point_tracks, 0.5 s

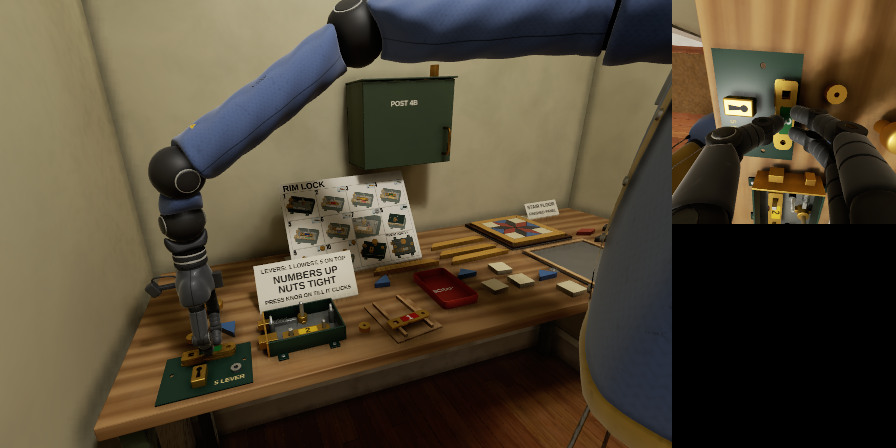R -265 246 687, 7 96 29, -28 -26 93, 6, tips 0 -11 176, 15 17 178, -15 17 177. Base. Camera 484, -5 -94 -34
0: (196.3, 289.9, 0.653)
1: (206.5, 345.8, 0.675)
2: (207.5, 338.4, 0.699)
3: (0.000, -0.011, 0.176)
4: (0.015, 0.017, 0.178)
5: (-0.015, 0.017, 0.177)
base: (0.000, 0.000, 0.000)

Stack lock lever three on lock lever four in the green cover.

0: (196.6, 290.4, 0.654)
1: (206.5, 348.0, 0.670)
2: (208.0, 337.2, 0.705)
3: (0.000, -0.022, 0.177)
4: (0.015, 0.019, 0.178)
5: (-0.015, 0.019, 0.178)
